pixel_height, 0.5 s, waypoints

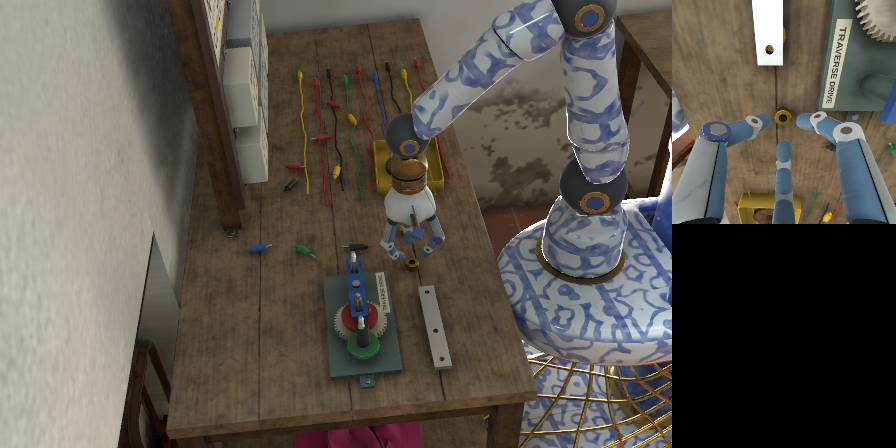R 58 982 1009, 1 100 -1, -90 1 43, 35, tips 0 -26 147, 22 13 147, -22 12 147. Base. Camera 1037, -6 67 74, 100 8 0

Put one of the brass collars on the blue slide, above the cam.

R411252038500500500501t500500500i501500500m500500500 B501499500
